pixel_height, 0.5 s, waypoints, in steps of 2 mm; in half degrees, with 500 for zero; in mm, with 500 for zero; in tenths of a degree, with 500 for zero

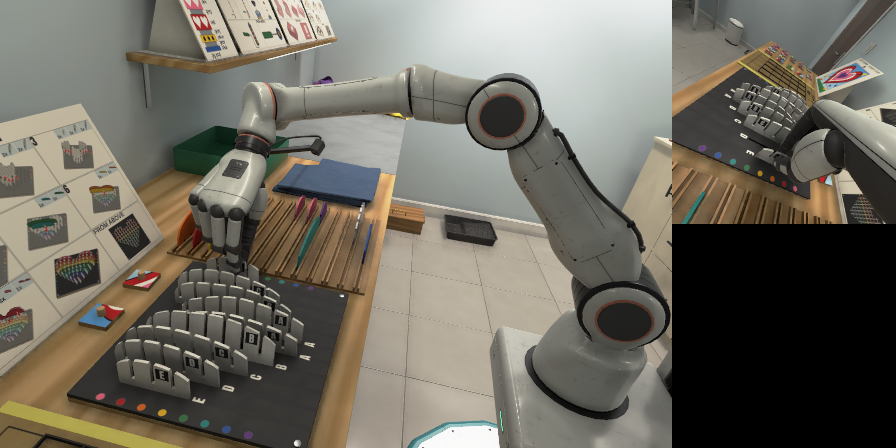R -127 422 627, 0 100 -9, -28 -9 -96, 0, tips 21 57 176, 23 77 178, 9 64 89, -15 61 79, -31 59 72. Base. Camera 1302, 5 46 89, 99 -12 0

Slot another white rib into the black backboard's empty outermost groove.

R239262438500500503500t501507498i501493498m500500500r500500499l501500501 B500500500
